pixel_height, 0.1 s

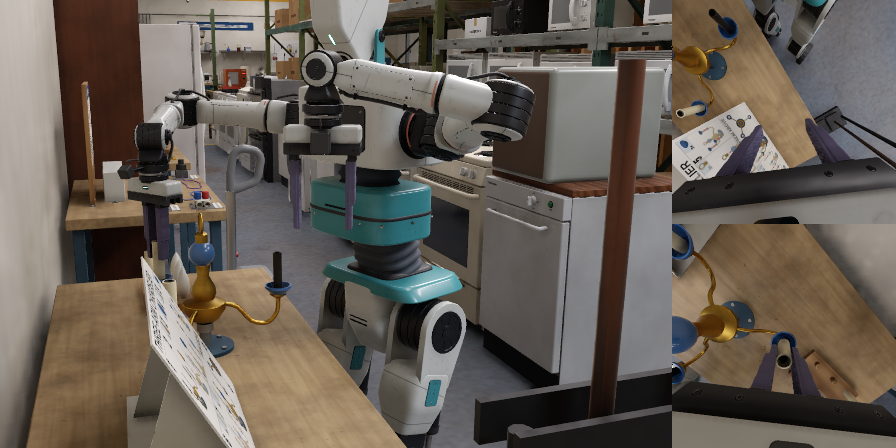R -398 414 1544, 0 100 0, -81 0 58, 24. L -22 268 1210, 0 100 0, 99 0 -10, 78. Base. Camera 597, 0 22 98, 100 0 0

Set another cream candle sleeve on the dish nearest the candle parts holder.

R157256173500500500494 L322221329500500500500
